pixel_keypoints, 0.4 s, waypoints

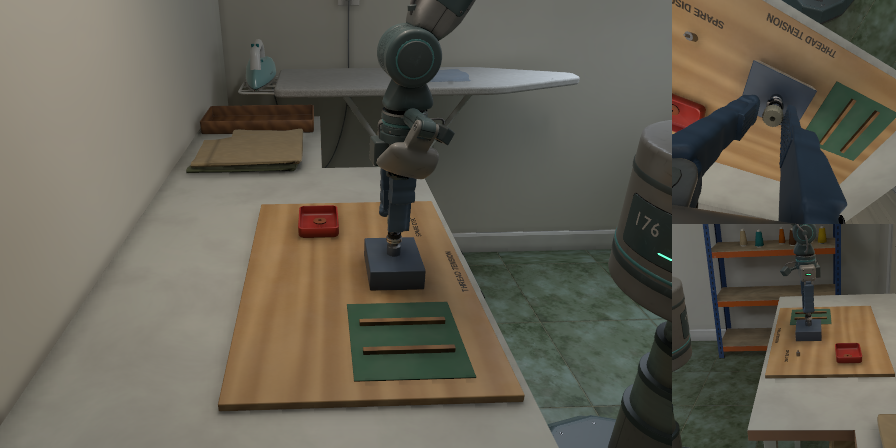R 95 -2 815, 0 90 45, 18 44 -88, 31. Camera 472, -1 -89 -45

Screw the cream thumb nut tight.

R571383508551489493582498523
